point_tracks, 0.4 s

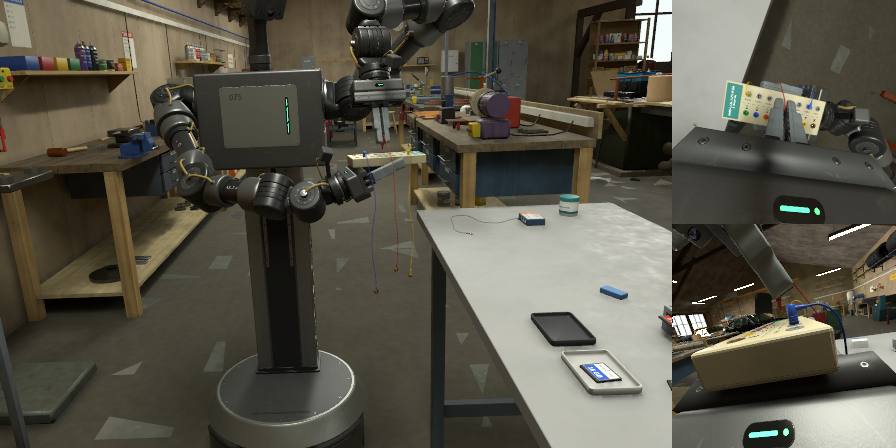R 127 -135 1157, 90 -43 4, 17 26 -95, 60. L 98 -182 1131, 11 99 -12, -98 9 -16, 4. Camera 420, -4 -96 -27
0: (343.6, 184.0, 1.152)
1: (388.8, 157.7, 1.195)
2: (399.0, 163.4, 1.119)
10: (374.9, 82.3, 1.146)
11: (376.0, 136.9, 1.129)
12: (387.2, 136.2, 1.133)

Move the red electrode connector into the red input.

0: (343.6, 183.7, 1.152)
1: (389.7, 157.9, 1.188)
2: (398.0, 162.4, 1.126)
10: (368.0, 86.6, 1.164)
11: (369.9, 140.4, 1.148)
12: (379.0, 139.8, 1.151)
